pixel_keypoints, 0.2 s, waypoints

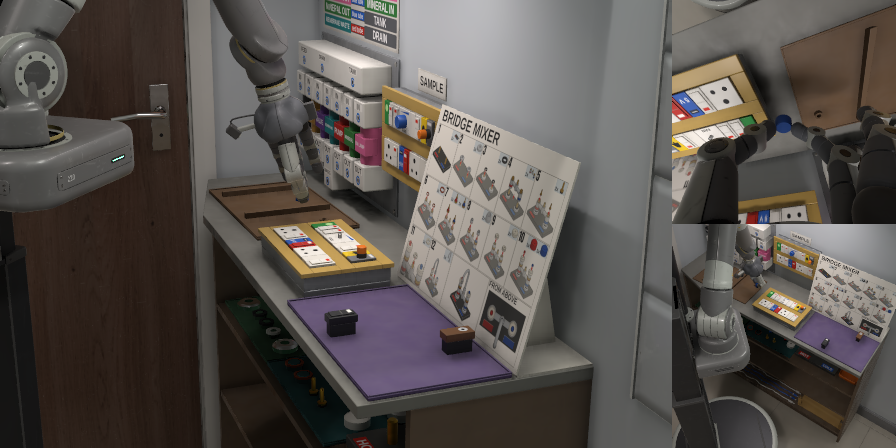R -65 -70 1987, 26 90 35, -1 -35 93, 19, tips 0 -23 175, 30 102 173, 0 20 178, -30 103 172. Base. Camera 633, 0 -95 -30

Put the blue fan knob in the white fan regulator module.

R460360482475456480480450472t500505498i500499500m500493498r500498501 B500500500
